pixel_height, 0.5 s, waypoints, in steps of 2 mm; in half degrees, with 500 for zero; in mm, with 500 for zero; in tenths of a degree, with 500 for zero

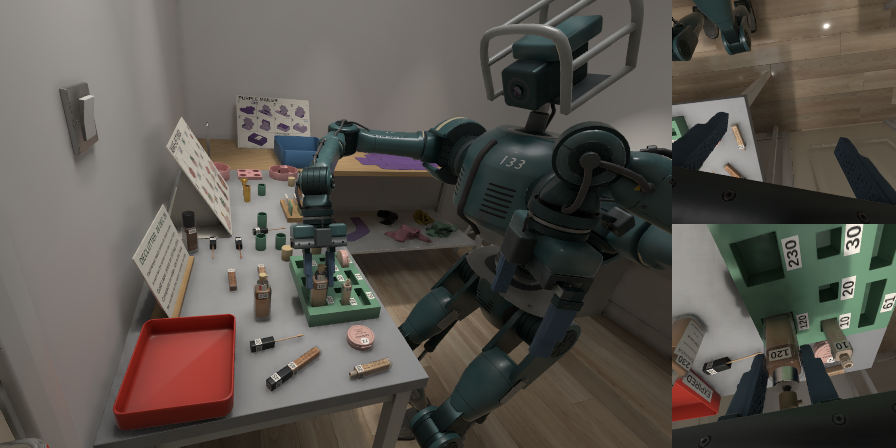R 11 421 590, 13 91 -40, 96 0 30, 34. L 268 268 349, 0 100 0, -5 0 -100, 110. Base. Camera 1305, 5 43 90, 99 -11 0

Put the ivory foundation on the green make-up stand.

R319284437500500500493 L518311519500500500500 B500500500
